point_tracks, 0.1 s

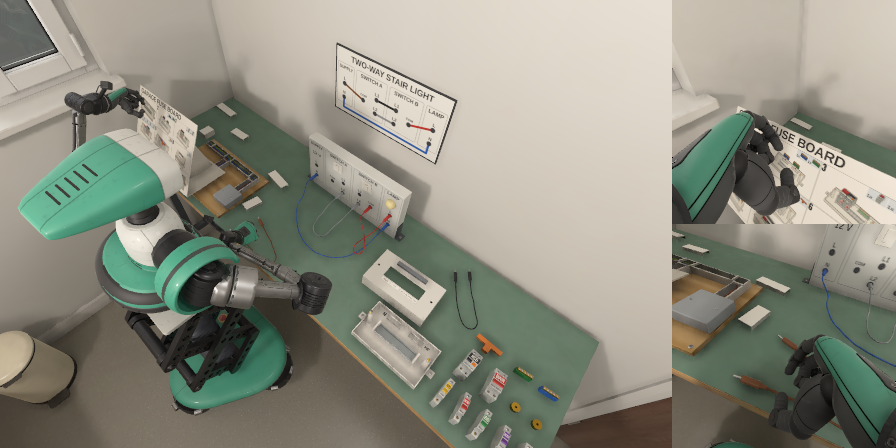R -358 44 1331, -35 30 89, 64 -61 46, 13, tips 17 27 106, 17 67 108, 6 43 74, -10 40 66, -21 39 59. L -692 -417 1287, 56 27 79, 21 87 -44, 13, tips 17 -27 106, 17 -67 107, 7 -43 74, -10 -40 66, -22 -39 60. Base. Camera 1146, 2 -59 -80
0: (243.8, 225.4, 1.225)
1: (236.4, 237.6, 1.324)
2: (243.1, 232.1, 1.339)
3: (0.017, 0.027, 0.106)
4: (0.017, 0.067, 0.108)
5: (0.006, 0.043, 0.074)
6: (-0.010, 0.040, 0.066)
7: (-0.021, 0.039, 0.059)
10: (109.6, 89.6, 1.193)
11: (144.4, 111.5, 1.280)
12: (144.7, 104.9, 1.294)
13: (0.017, -0.027, 0.106)
14: (0.017, -0.067, 0.107)
15: (0.007, -0.043, 0.074)
16: (-0.010, -0.040, 0.066)
17: (-0.022, -0.039, 0.060)
base: (0.000, 0.000, 0.000)

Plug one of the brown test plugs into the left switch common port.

0: (242.8, 224.5, 1.233)
1: (235.4, 236.8, 1.331)
2: (242.1, 231.3, 1.346)
3: (0.017, 0.026, 0.107)
7: (-0.022, 0.040, 0.059)
10: (109.6, 89.6, 1.193)
11: (144.4, 111.6, 1.280)
12: (144.7, 104.9, 1.294)
14: (0.017, -0.068, 0.107)
17: (-0.021, -0.039, 0.060)
